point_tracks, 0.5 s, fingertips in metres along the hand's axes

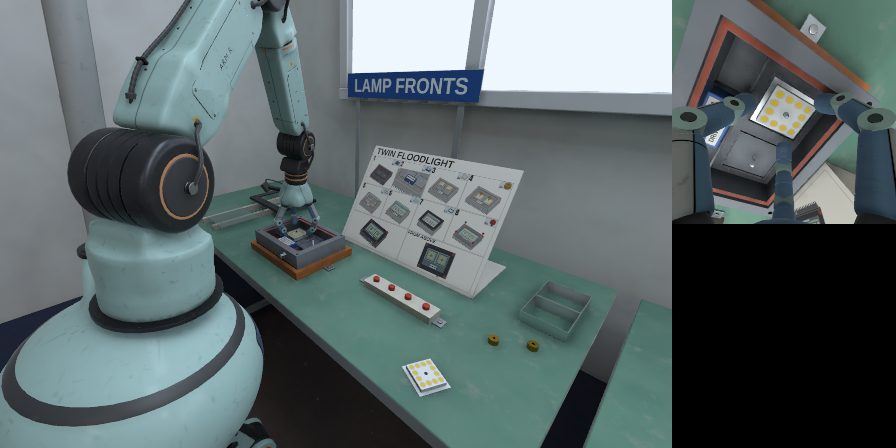R -117 12 926, -7 85 53, 71 -33 62, 63, tips 0 -39 146, 34 22 147, -35 20 147. Base. Camera 450, -1 -91 -41
0: (295.0, 189.8, 0.862)
1: (283.2, 231.9, 0.900)
2: (305.8, 222.3, 0.951)
3 thumb: (0.000, -0.039, 0.146)
4 index: (0.034, 0.022, 0.147)
5 middle: (-0.035, 0.020, 0.147)
base: (0.000, 0.000, 0.000)

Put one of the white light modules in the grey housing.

0: (290.0, 178.6, 0.862)
1: (279.9, 223.8, 0.885)
2: (304.9, 214.3, 0.942)
3 thumb: (0.000, -0.041, 0.147)
4 index: (0.040, 0.021, 0.147)
